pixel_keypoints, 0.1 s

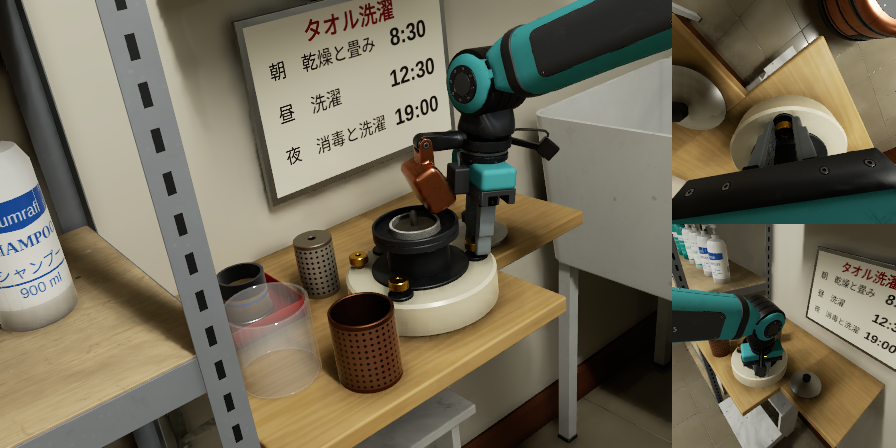R 197 24 984, 2 93 38, 21 37 -91, 23. Camera 518, -16 -90 -40

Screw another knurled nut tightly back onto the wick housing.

R646406487643517492638534502
